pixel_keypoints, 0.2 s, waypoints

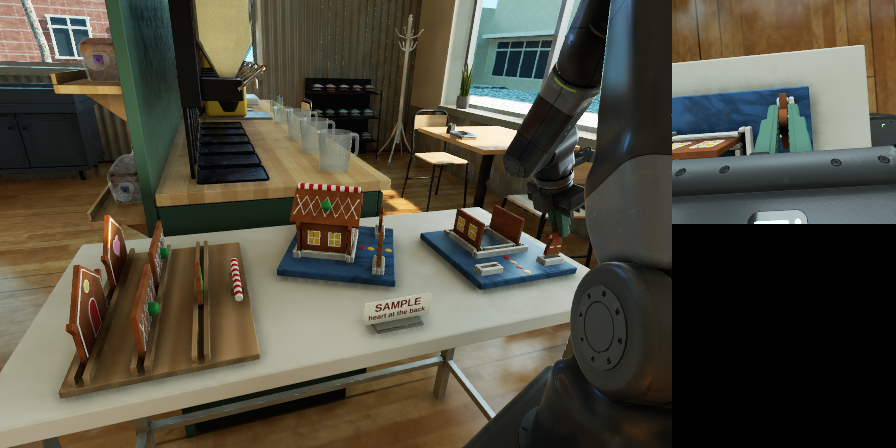R 497 12 820, 40 77 50, 30 40 -86, 8. Base. Camera 429, 4 -91 -41

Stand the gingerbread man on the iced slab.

R715444504717508499725514505 B500500500
